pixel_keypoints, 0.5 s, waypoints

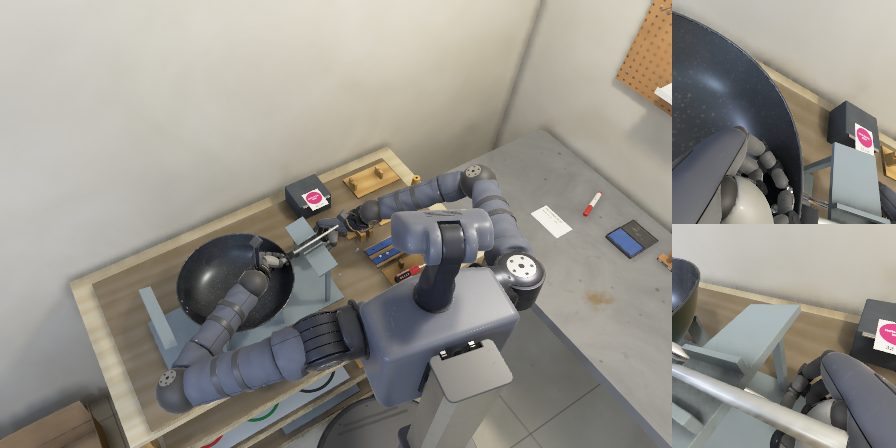R -58 78 1691, -42 85 30, -67 -52 53, 0, tips 18 40 105, 19 55 107, 7 45 63, -11 43 56, -22 42 51. L -153 92 1584, 67 -13 73, 74 17 -65, 0, tips 18 -35 107, 19 -54 108, 7 -45 63, -10 -43 56, -22 -42 51. Base. Camera 1478, 2 -62 -78

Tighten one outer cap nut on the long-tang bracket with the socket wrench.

R498488497482540500478534500t504525482i508470468r501499500l501499500 L414558499449546497443549501t500504500i500496500m500500500r501501501l501501501 B500500500
